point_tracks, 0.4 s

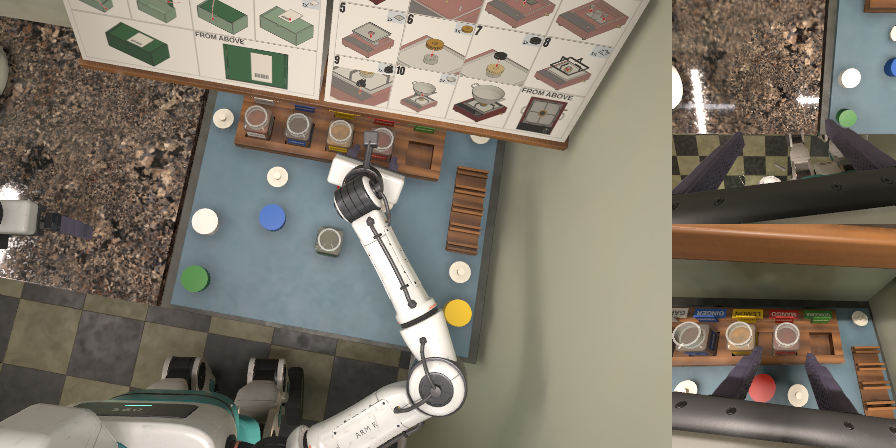R 78 -135 1030, 17 -38 91, 95 32 -4, 68. L -506 12 884, -1 15 99, 100 2 0, 128. Base. Camera 1158, 1 -15 -99
0: (366.8, 173.5, 0.921)
1: (352.9, 149.7, 1.032)
2: (393.9, 163.3, 1.029)
10: (1.1, 219.0, 0.765)
11: (87.8, 230.9, 0.884)
12: (2.9, 228.8, 0.884)
base: (0.000, 0.000, 0.000)

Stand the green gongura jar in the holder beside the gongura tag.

0: (321.1, 191.3, 0.906)
1: (332.2, 165.5, 1.018)
2: (361.0, 197.9, 1.008)
10: (0.7, 219.0, 0.765)
11: (87.5, 230.8, 0.884)
12: (2.7, 228.7, 0.884)
